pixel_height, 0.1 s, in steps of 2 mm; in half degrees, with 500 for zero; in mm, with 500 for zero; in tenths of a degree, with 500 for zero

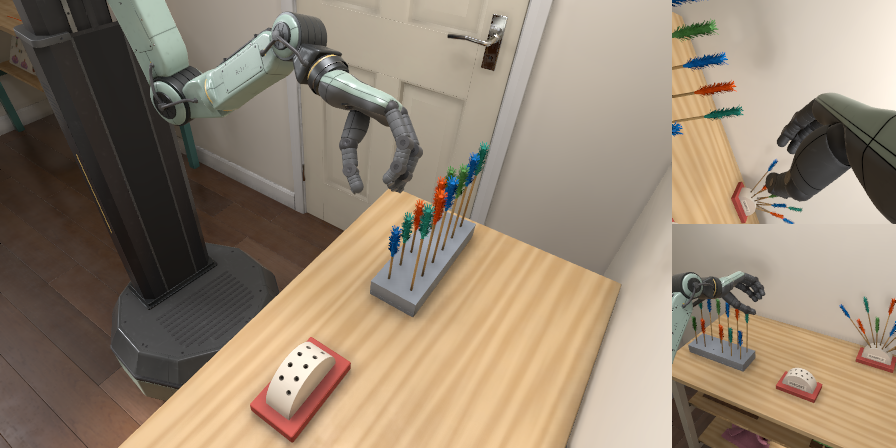R 63 406 537, 0 70 -71, 91 -30 -30, 42, tips 20 24 149, 27 85 150, 5 85 150, -16 86 145. Base. Camera 1492, 0 68 74, 100 -1 0

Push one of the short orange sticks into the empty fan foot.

R373176544483494504485t500510500i500494500m500495500r500495500 B500500500
